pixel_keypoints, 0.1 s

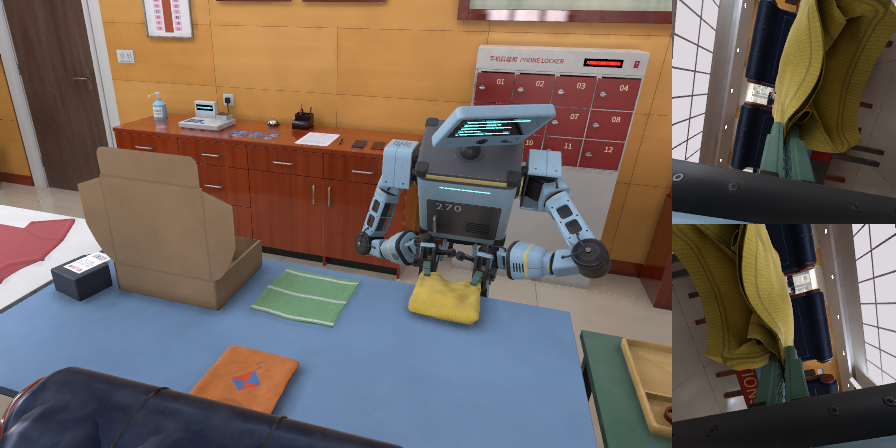R 285 161 1492, -16 41 -90, 1 -91 -41, 5. L 420 185 1447, -49 34 -80, -2 92 40, 4. Base. Camera 1536, 1 -91 -41

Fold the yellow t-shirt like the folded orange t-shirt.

R589548500589582501589568498 L645565500635597502636581498 B500500500
